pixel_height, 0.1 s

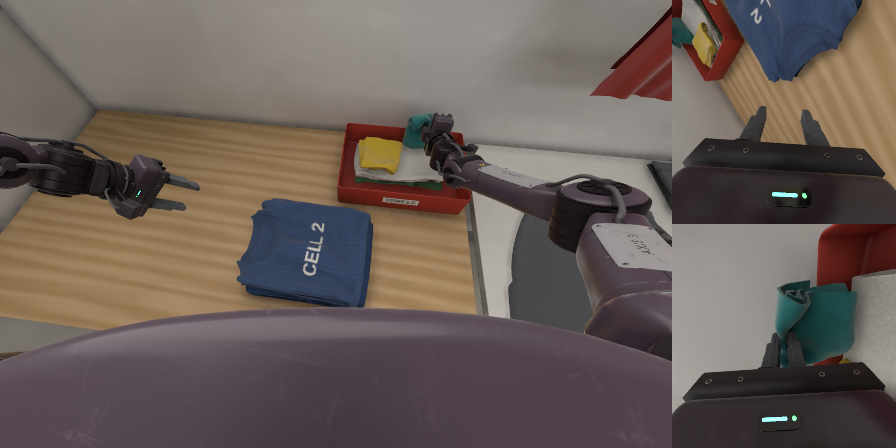R 304 582 669, 11 29 95, -4 96 -29, 9. L -337 498 333, 41 85 34, -65 53 -54, 50. Base. Head 0 62. Camera 747, 0 88 47, 100 0 0

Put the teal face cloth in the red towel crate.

R432121165499500500497 L185195249 B500500500
